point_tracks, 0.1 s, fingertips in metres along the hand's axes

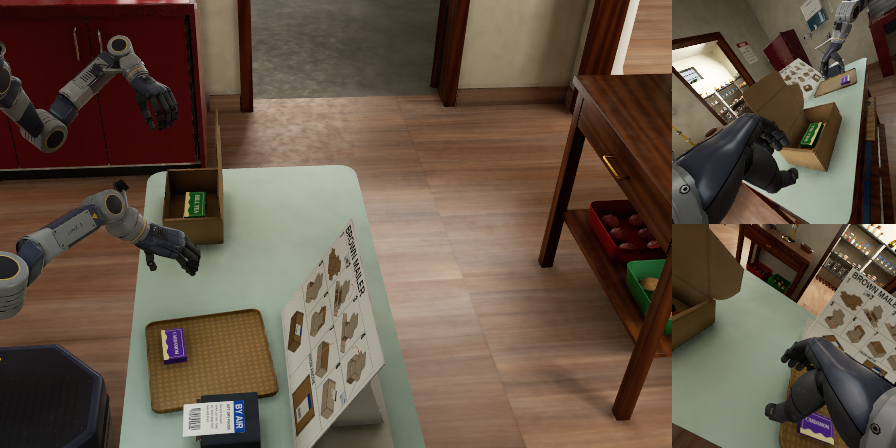R -365 89 1837, -2 69 73, 99 -10 12, 68, tips 15 5 124, 21 88 125, 4 88 126, -12 89 121, -28 91 109. L -481 -265 2207, 19 95 23, -68 -4 74, 36, tips 15 -21 125, 21 -72 125, 4 -72 125, -13 -72 121, -28 -75 109. Base. Camera 2054, 4 -80 -60
0: (164.5, 226.0, 1.749)
1: (151.3, 264.8, 1.831)
2: (191.1, 260.9, 1.842)
3 thumb: (0.015, 0.005, 0.124)
4 index: (0.021, 0.088, 0.125)
5 middle: (0.004, 0.088, 0.126)
6 ring: (-0.012, 0.089, 0.121)
7 little: (-0.028, 0.091, 0.109)
10: (144.5, 79.6, 2.179)
11: (150.3, 124.6, 2.227)
12: (161.0, 123.5, 2.186)
13 thumb: (0.015, -0.021, 0.125)
14 index: (0.021, -0.072, 0.125)
15 middle: (0.004, -0.072, 0.125)
16 ring: (-0.013, -0.072, 0.121)
17 little: (-0.028, -0.075, 0.109)
base: (0.000, 0.000, 0.000)

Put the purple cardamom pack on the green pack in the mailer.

0: (159.9, 247.7, 1.706)
1: (146.3, 287.0, 1.787)
2: (187.0, 281.9, 1.800)
3 thumb: (0.015, 0.005, 0.125)
6 ring: (-0.012, 0.088, 0.121)
7 little: (-0.027, 0.092, 0.108)
10: (144.5, 79.5, 2.178)
11: (150.3, 124.5, 2.227)
12: (161.0, 123.5, 2.186)
13 thumb: (0.015, -0.021, 0.124)
15 middle: (0.004, -0.073, 0.125)
